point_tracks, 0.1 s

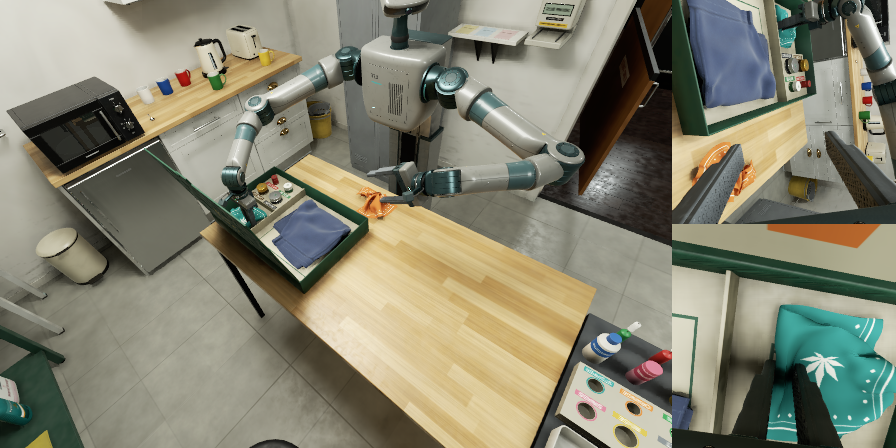R -367 -10 1365, 6 64 77, -75 -48 45, 20. L 139 -123 1043, -59 -5 80, -47 -79 -39, 90. Base. Camera 978, -11 -67 -74
0: (242.7, 201.7, 1.273)
1: (253.4, 223.0, 1.356)
2: (247.6, 218.6, 1.374)
10: (404.9, 184.1, 0.947)
11: (370.0, 171.8, 1.022)
12: (383.7, 199.6, 1.065)
base: (0.000, 0.000, 0.000)

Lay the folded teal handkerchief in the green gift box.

0: (242.5, 201.7, 1.276)
1: (253.1, 222.9, 1.359)
2: (247.4, 218.6, 1.377)
10: (405.0, 184.3, 0.947)
11: (370.1, 171.9, 1.022)
12: (383.7, 199.7, 1.065)
